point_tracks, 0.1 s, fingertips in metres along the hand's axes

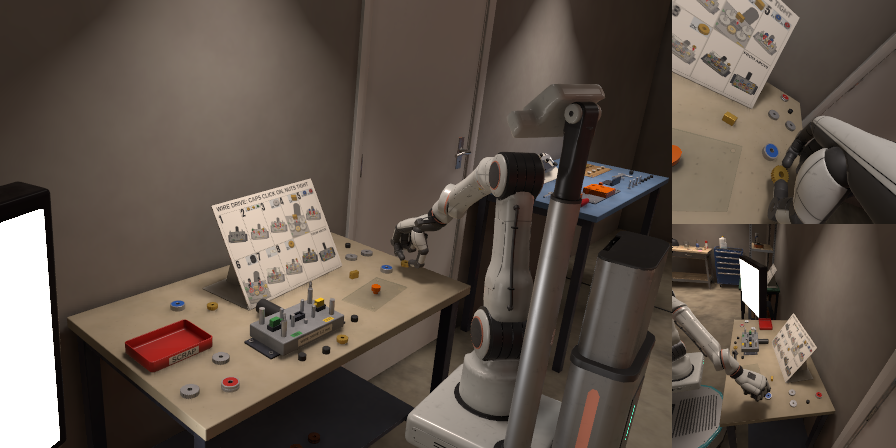R 222 124 1908, -9 91 39, -56 -38 74, 11, tips 24 41 155, 25 86 157, 9 62 98, -14 58 87, -31 57 79. Base. Camera 794, 6 -94 -34
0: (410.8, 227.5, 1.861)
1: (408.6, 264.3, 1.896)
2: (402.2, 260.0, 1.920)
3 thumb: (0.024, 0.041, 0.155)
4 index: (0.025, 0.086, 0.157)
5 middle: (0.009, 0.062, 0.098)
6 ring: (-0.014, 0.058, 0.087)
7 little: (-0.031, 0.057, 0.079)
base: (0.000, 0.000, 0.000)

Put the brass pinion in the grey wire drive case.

0: (405.7, 220.9, 1.820)
1: (402.4, 257.8, 1.860)
2: (398.2, 255.2, 1.874)
3 thumb: (0.025, 0.049, 0.152)
4 index: (0.027, 0.078, 0.153)
5 middle: (0.009, 0.062, 0.096)
6 ring: (-0.015, 0.059, 0.086)
7 little: (-0.030, 0.058, 0.077)
